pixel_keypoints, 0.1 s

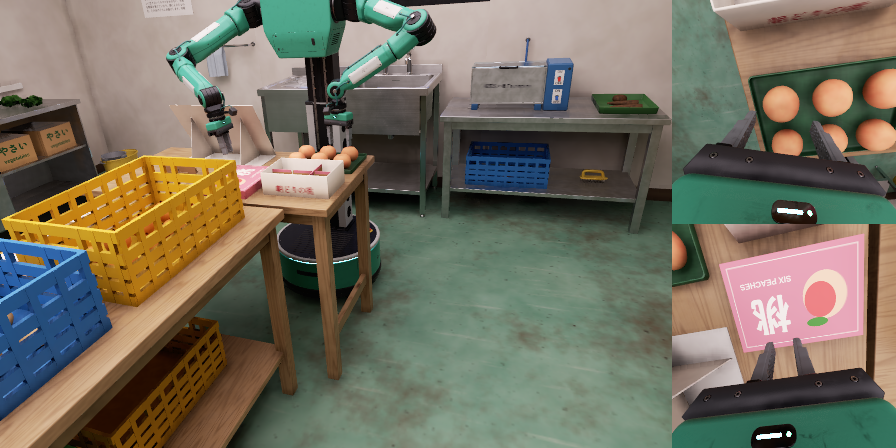R -427 -290 1845, 22 90 37, -33 43 -84, 27. L 16 -330 1894, 6 91 42, -79 -21 57, 80. Base. Camera 1435, -7 -90 -43

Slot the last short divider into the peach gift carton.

R372345512383387513377392513 L506331524499373525518377523 B500500500
